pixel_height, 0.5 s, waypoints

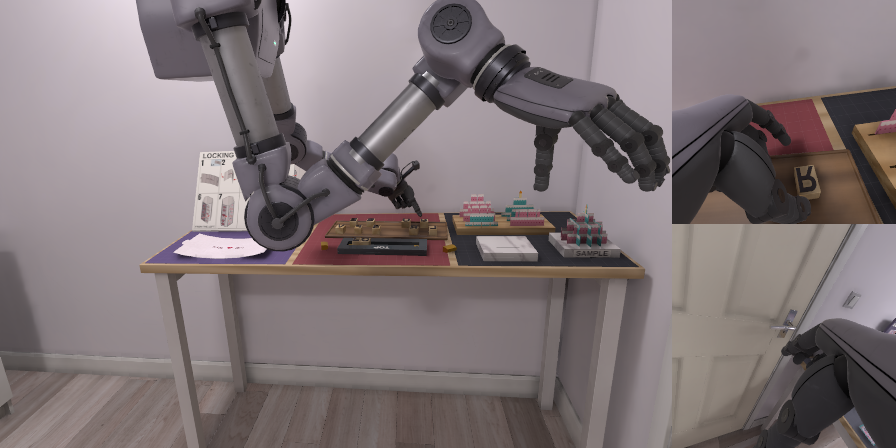R 278 107 479, 32 95 -2, 62 -23 -75, 96, tips 15 -12 123, 26 105 124, 5 106 125, -16 106 122, -40 102 103. L 248 401 1416, 50 86 -6, 1 -7 -100, 39, tips 15 -9 124, 24 -83 126, 5 -43 74, -11 -40 66, -27 -38 59. Base. Camera 462, -2 29 96, 100 6 0

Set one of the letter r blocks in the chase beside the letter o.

R592175354 L421218033500500500481t500488500i499516500m500500500r500500500l500500500 B500500500
